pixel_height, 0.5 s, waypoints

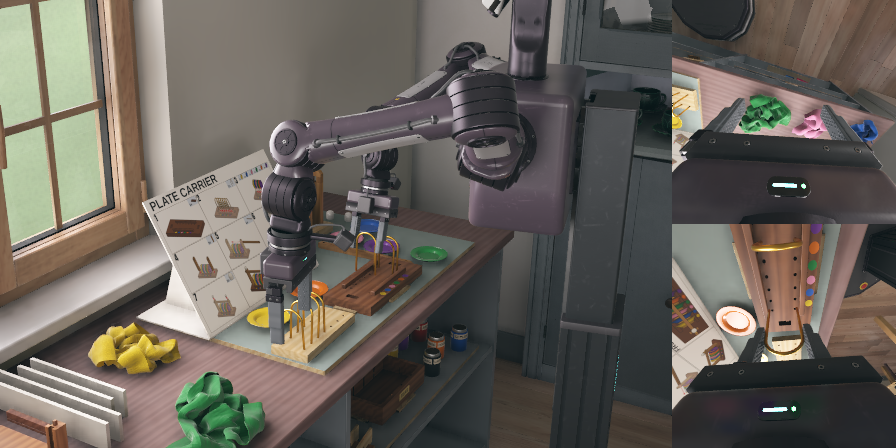R 73 835 2008, -13 96 -24, 87 0 -49, 53. L -68 687 1349, 0 100 0, -31 0 -95, 110. Base. Camera 973, 0 36 93, 100 0 0

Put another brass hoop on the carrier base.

R379243116495501502491 L291317286500500500500 B500500500
